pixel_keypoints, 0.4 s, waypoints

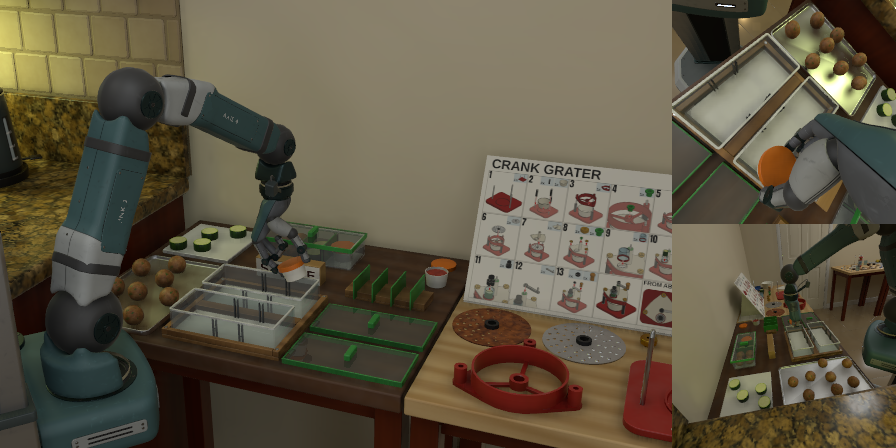R -86 78 1657, 56 82 9, -74 45 51, 31, tips 15 14 124, 15 75 126, 6 45 64. Base. Camera 797, -1 -93 -38

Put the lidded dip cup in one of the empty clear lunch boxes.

R421507508462577510449589506t501508499i501492499m500500500 B500500500
